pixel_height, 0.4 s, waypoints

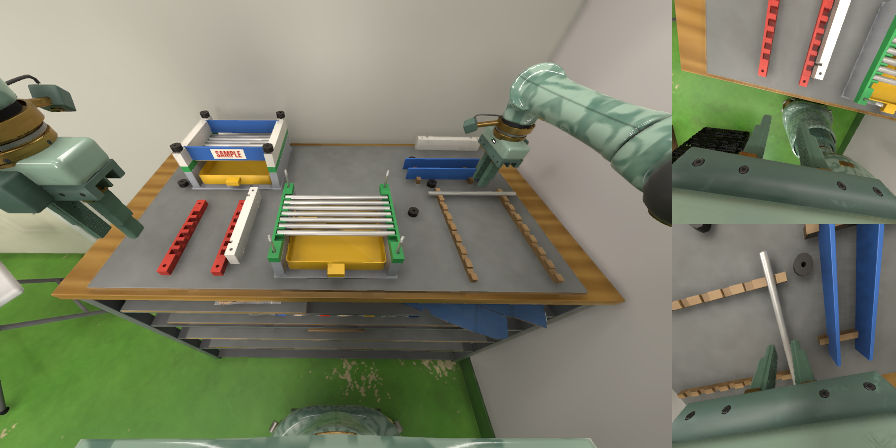R 381 374 469, 0 100 0, 1 0 100, 21. L -300 236 191, 0 100 1, 100 0 0, 36. Base. Head 0 50. Camera 456, 0 77 64, 100 0 0

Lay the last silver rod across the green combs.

R471191034 L114227219 B500500500
